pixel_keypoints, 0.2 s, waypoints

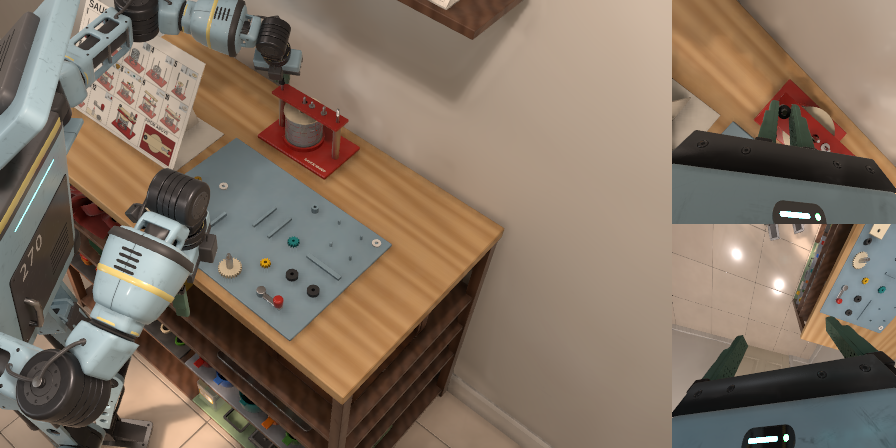R -238 93 1273, -5 63 77, 15 -76 63, 110. L -137 -371 1947, 3 25 97, 99 15 -7, 16. Base. Camera 1450, 5 -63 -77

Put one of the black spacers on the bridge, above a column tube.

R349515500346630500367536500 L441250502451284502441281502 B501500500
